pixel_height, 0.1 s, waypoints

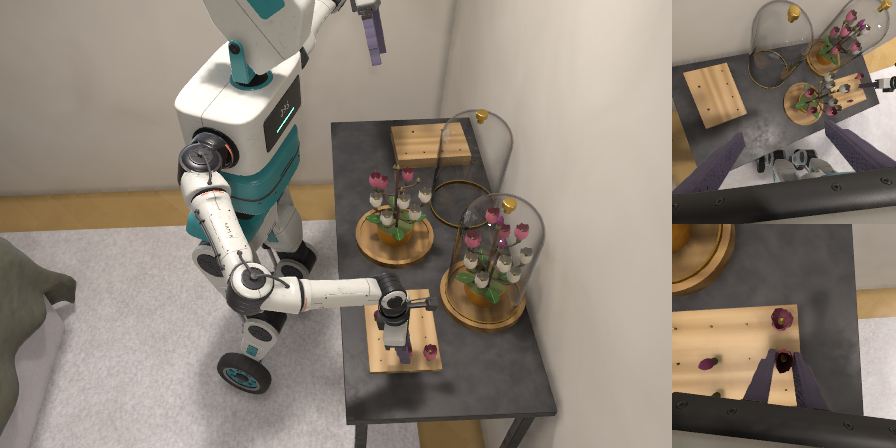R 152 1290 706, 20 98 -4, -17 0 -99, 27. L 103 891 1386, 21 90 -37, -16 -34 -93, 128. Base. Camera 1336, -1 75 66, 100 1 0

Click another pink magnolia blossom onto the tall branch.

R406346075500500500496 L378053446501501499501 B500500500
